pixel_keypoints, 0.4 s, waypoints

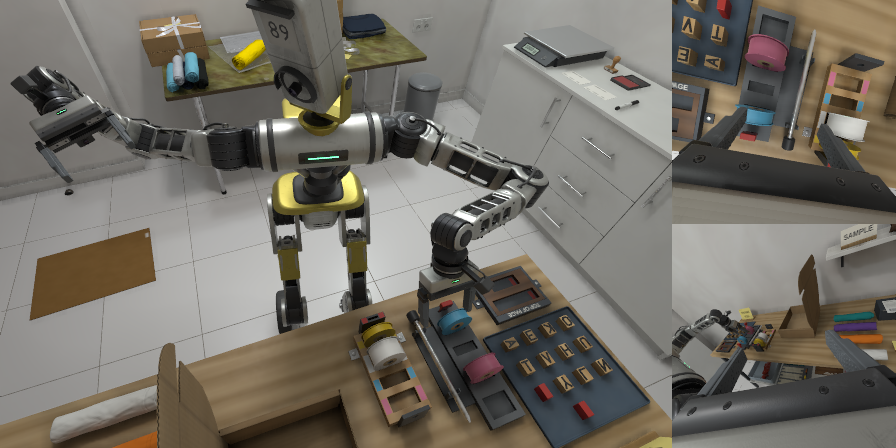R -441 -123 666, 66 71 -23, -74 58 -35, 110. L 241 194 789, 11 86 50, -94 25 -23, 98. Base. Camera 854, 1 -66 -75

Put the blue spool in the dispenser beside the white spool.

R231338500 L629561537603635536646611535 B500500500
